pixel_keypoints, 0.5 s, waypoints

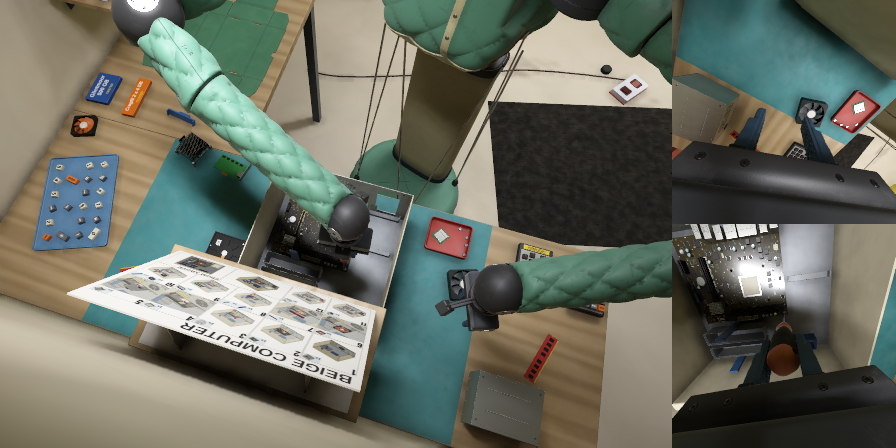R 20 64 998, 0 37 93, 98 18 -7, 32. L 287 188 926, 1 36 93, 0 -93 36, 50. Base. Camera 1138, -1 -36 -93

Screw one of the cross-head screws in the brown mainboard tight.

R509513505505533507509544504 L646610500 B500500500
